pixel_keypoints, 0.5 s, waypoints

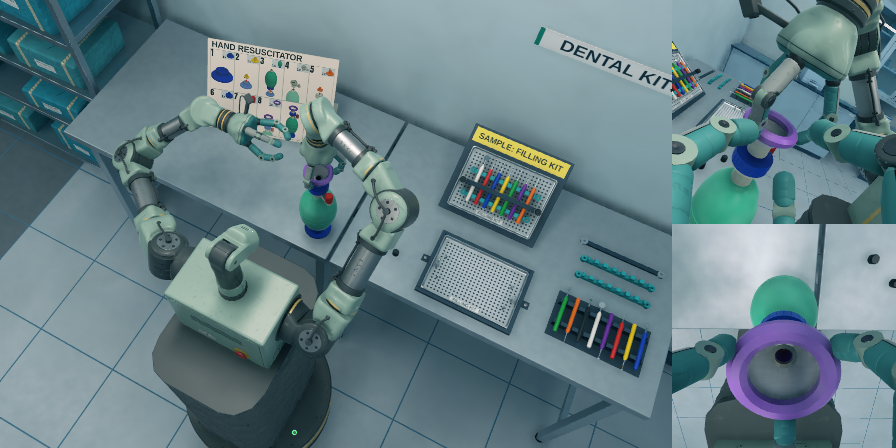R -47 -140 1597, -3 46 89, 55 75 -37, 74, tips 0 -45 145, 39 22 145, -39 23 145. L -148 -209 1588, 89 42 -19, -21 0 -98, 44, tips 0 29 146, 26 -15 146, -26 -15 147. Base. Camera 1673, 4 -46 -89

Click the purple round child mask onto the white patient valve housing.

R482381497473404495489436499t500540485i452474473m546472475 L405355499440380502446383497t500501500i500501500m500500500 B500500500
